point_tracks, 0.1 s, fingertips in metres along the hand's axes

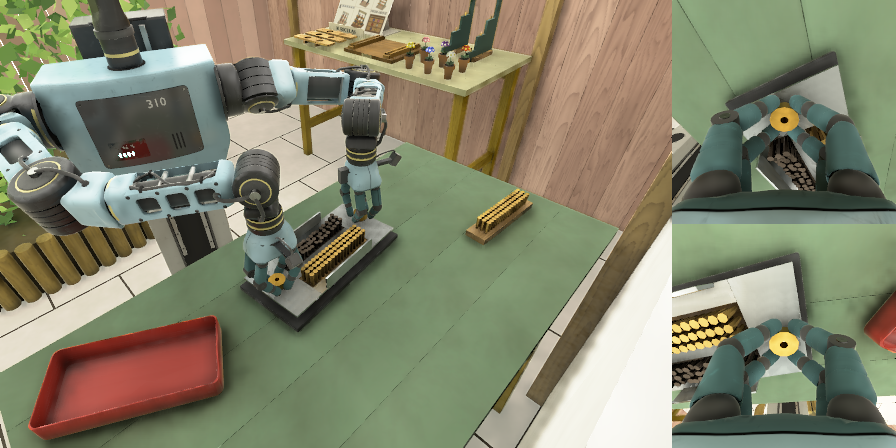R -108 102 701, 3 76 65, -79 42 -45, 5, tips 19 -10 131, 19 12 131, -19 11 131, -19 -12 131. L 54 -26 845, 3 77 64, 42 58 -70, 9, tips 19 13 132, 19 -12 131, -19 -12 131, -19 11 131. Base. Camera 582, -3 -77 -64
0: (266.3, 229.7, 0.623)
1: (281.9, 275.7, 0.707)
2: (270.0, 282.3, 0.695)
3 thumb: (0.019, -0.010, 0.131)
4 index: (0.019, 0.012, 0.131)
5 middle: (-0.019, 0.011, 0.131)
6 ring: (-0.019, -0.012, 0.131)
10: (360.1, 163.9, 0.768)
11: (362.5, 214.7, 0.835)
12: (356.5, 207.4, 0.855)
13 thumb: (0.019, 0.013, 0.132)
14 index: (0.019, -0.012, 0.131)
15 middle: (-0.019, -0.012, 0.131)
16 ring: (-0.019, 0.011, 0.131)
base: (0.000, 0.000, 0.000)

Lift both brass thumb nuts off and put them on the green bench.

0: (266.2, 229.2, 0.624)
1: (278.3, 274.7, 0.709)
2: (273.8, 282.7, 0.694)
3 thumb: (0.019, 0.006, 0.123)
4 index: (0.019, -0.013, 0.118)
5 middle: (-0.019, -0.013, 0.118)
6 ring: (-0.019, 0.013, 0.118)
10: (360.1, 163.7, 0.769)
11: (363.4, 212.1, 0.842)
12: (355.3, 209.4, 0.850)
13 thumb: (0.019, -0.003, 0.125)
14 index: (0.019, 0.008, 0.122)
15 middle: (-0.019, 0.009, 0.121)
16 ring: (-0.019, -0.009, 0.121)
